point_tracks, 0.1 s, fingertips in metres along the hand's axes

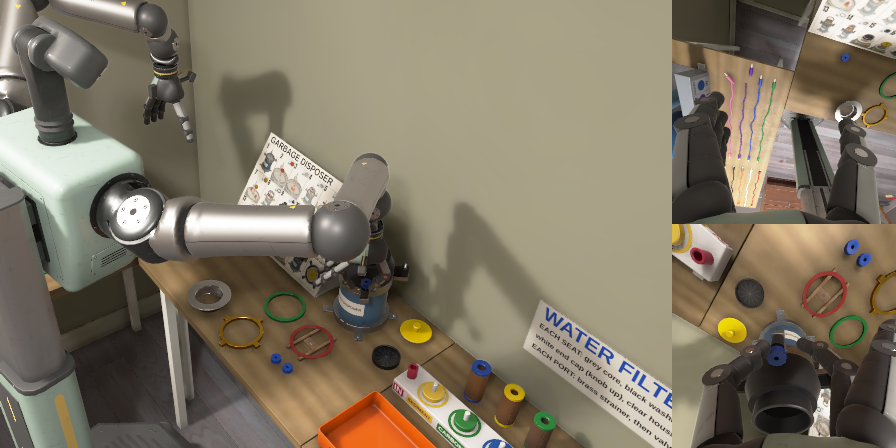R 59 140 1479, -8 79 61, -99 -12 2, 30, tips 0 -25 145, 23 102 130, 0 22 147, -23 100 132. L -440 -260 1703, -7 80 60, 76 43 -48, 126, tips 0 76 145, 23 -74 147, 0 -74 147, -23 -74 147. Base. Camera 1201, 7 -79 -60
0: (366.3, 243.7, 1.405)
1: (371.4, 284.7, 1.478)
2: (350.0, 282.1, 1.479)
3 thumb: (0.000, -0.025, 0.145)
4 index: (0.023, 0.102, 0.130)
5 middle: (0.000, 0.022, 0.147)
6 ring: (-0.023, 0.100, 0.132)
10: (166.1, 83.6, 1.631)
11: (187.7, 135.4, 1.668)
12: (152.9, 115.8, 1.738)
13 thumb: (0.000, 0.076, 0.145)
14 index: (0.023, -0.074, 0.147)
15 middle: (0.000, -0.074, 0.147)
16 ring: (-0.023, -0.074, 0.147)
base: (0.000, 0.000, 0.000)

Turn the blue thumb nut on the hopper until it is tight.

0: (378.0, 242.8, 1.412)
1: (381.4, 283.8, 1.485)
2: (361.9, 281.4, 1.486)
3 thumb: (0.000, -0.021, 0.144)
4 index: (0.023, 0.103, 0.129)
5 middle: (0.000, 0.023, 0.147)
6 ring: (-0.023, 0.103, 0.128)
10: (166.5, 83.7, 1.634)
11: (188.1, 135.4, 1.670)
12: (153.2, 115.8, 1.741)
